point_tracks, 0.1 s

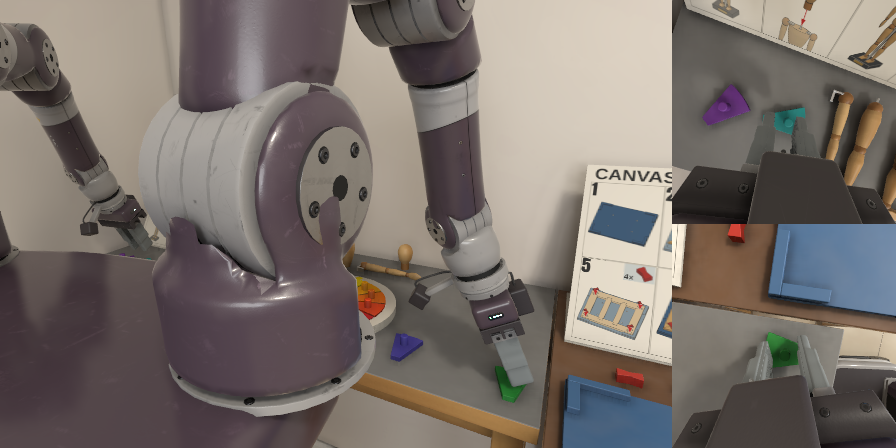R 244 192 555, 41 89 20, -18 29 -94, 31. L -469 46 980, 18 72 67, 94 8 -34, 22. Base. Camera 383, -2 -96 -29
0: (484.7, 288.5, 0.531)
1: (510.5, 353.0, 0.579)
2: (519.4, 376.5, 0.531)
10: (112.6, 204.3, 0.900)
11: (146.5, 242.9, 0.973)
12: (132.8, 241.2, 0.987)
base: (0.000, 0.000, 0.000)

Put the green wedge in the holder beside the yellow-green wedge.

0: (483.9, 292.5, 0.532)
1: (509.7, 356.3, 0.580)
2: (518.5, 380.1, 0.532)
10: (112.3, 204.2, 0.900)
11: (146.4, 242.8, 0.973)
12: (132.6, 241.1, 0.987)
